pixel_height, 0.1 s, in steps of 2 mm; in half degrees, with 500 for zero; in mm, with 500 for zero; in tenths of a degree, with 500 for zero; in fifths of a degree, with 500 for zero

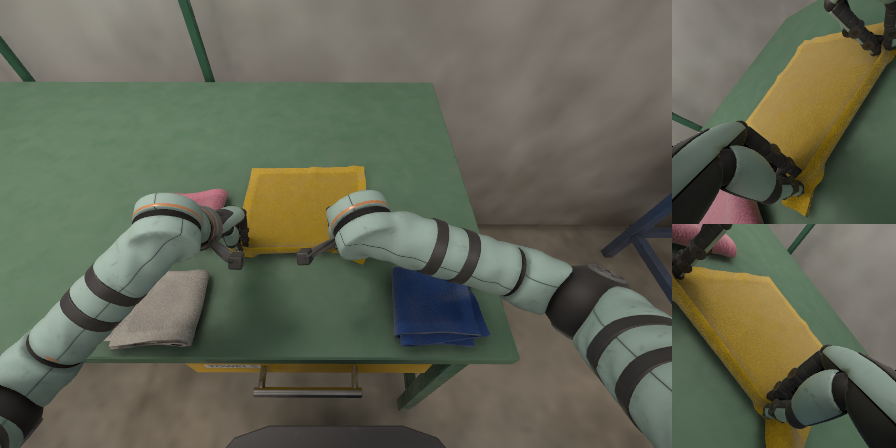R 3 499 331, -1 100 0, -18 0 98, 0, tips 14 31 105, 18 43 106, 5 42 104. L -173 498 326, 0 100 0, -20 0 -98, 0, tips 12 -30 106, 19 -42 106, 3 -41 106. Base. Head 0 45. Camera 1342, 0 80 60, 100 0 0

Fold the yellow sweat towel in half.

R345241421500500499500t503533483i497478489m499491496 L248243422500501500500t505466483i495522488m501512493 B500514501 E500501
